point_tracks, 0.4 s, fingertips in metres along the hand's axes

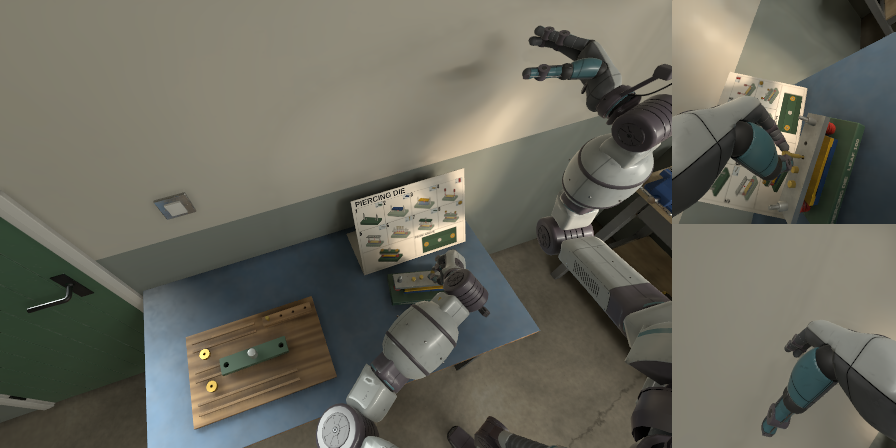R 425 -362 723, -91 -33 25, 41 -80 45, 119, tips 21 -14 152, 30 130 154, 6 130 155. L 319 156 1107, -35 30 89, -46 77 -44, 0, tips 22 -43 153, 24 -71 155, 9 -55 79. Base. Camera 1156, -3 -55 -83
0: (598.0, 64.4, 0.693)
1: (530.6, 72.2, 0.692)
2: (540.0, 34.6, 0.754)
3 thumb: (0.021, -0.014, 0.152)
4 index: (0.030, 0.130, 0.154)
5 middle: (0.006, 0.130, 0.155)
10: (457.9, 263.8, 1.000)
11: (432.2, 273.5, 1.103)
12: (434.2, 268.4, 1.111)
13 thumb: (0.022, -0.043, 0.153)
14 index: (0.024, -0.071, 0.155)
15 middle: (0.009, -0.055, 0.079)
base: (0.000, 0.000, 0.000)

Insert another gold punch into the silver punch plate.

0: (598.3, 64.3, 0.693)
1: (530.8, 72.1, 0.692)
2: (540.3, 34.5, 0.754)
10: (455.6, 268.1, 1.022)
11: (430.5, 277.3, 1.125)
12: (432.6, 272.1, 1.134)
13 thumb: (0.023, -0.051, 0.150)
14 index: (0.026, -0.062, 0.152)
